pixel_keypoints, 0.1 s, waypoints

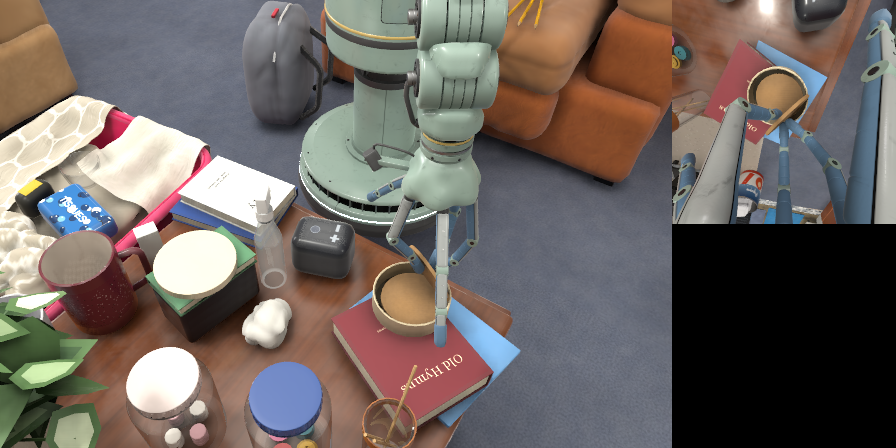R 134 57 761, 3 73 68, 97 -19 16, 7, tips 0 -15 192, 138 -45 166, 4 6 193, -4 6 193, -138 -45 166. Camera 734, 0 -67 -74

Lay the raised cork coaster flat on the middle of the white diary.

R599462499584560500597556499t500505499i500500500m496494497r504495498l500500500
